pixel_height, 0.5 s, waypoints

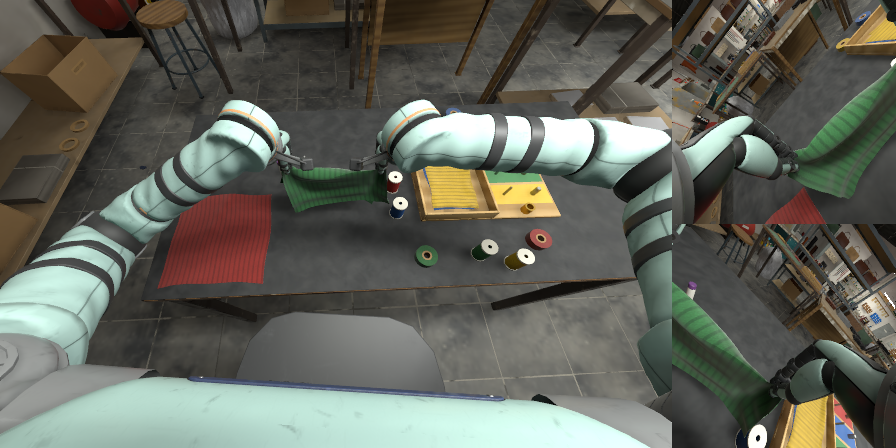R 92 415 344, 0 100 1, 1 -1 100, 0, tips 12 31 105, 18 39 105, 3 39 105. L -109 414 344, 0 100 1, -1 1 -100, 0, tips 13 -32 105, 18 -42 105, 3 -37 104. Base. Camera 584, -1 90 45, 100 1 0

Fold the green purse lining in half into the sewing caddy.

R380163177500500500500t505538478i496477486m502489493 L285163177500500500500t505463478i496525485m501510494 B500500500
